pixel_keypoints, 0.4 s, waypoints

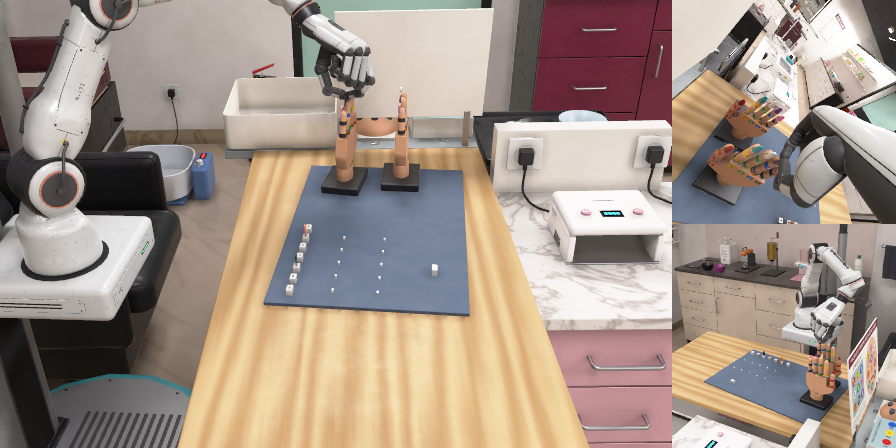R 22 -275 1662, 1 96 29, 96 8 -28, 0, tips 24 56 154, 27 74 156, 9 64 89, -14 60 80, -31 59 73. Base. Camera 823, -2 -86 -50

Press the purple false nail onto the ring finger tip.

R509234499505316499514316499t504524486i505478485m500499500r500502499l501499501 B500500500
